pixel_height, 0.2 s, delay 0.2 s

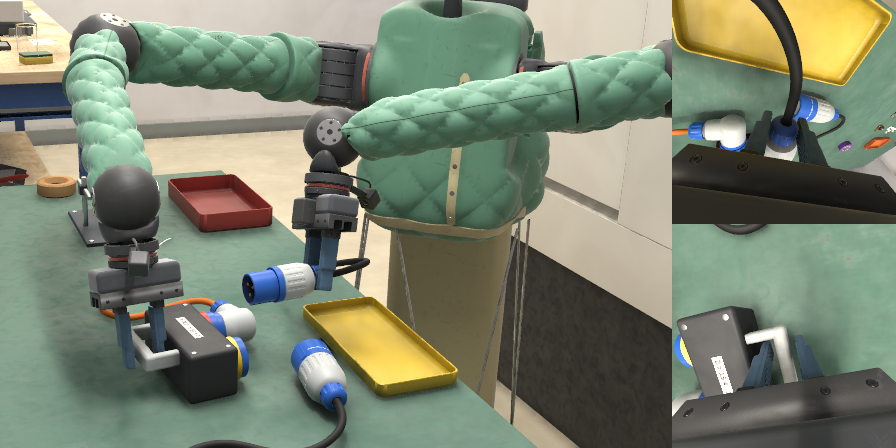R -227 598 1187, 13 97 -22, -87 0 -50, 30. L -4 538 1320, -7 91 -40, 47 -32 -82, 32. Camera 651, 1 32 95, 100 -4 0

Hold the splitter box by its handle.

R143357051500500500500 L317280114500500500490
